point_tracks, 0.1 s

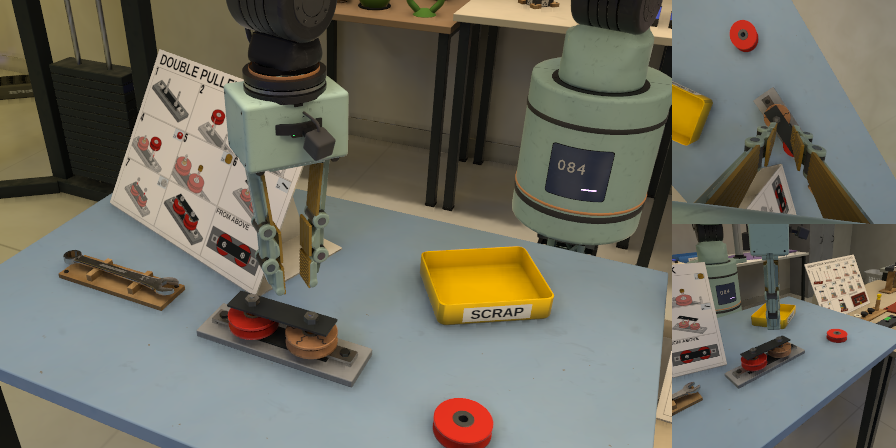R -55 57 864, 0 85 52, -92 21 -34, 30. Camera 635, 0 -86 -52
0: (288.0, 184.2, 0.802)
1: (309.7, 263.7, 0.873)
2: (272.7, 272.8, 0.856)

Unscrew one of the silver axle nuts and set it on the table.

0: (295.9, 191.7, 0.807)
1: (318.2, 274.3, 0.870)
2: (279.0, 276.0, 0.867)
